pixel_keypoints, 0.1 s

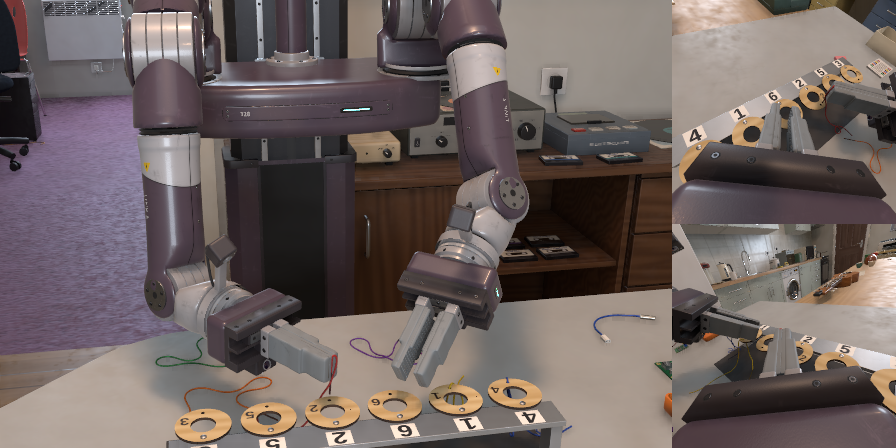R -13 139 795, 76 28 -59, -65 27 -71, 0. L 78 144 800, -45 76 -47, -84 -18 50, 14. Base. Camera 1303, 0 -94 -35

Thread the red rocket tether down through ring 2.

R404647502494704504478719500 L621571500 B500500500
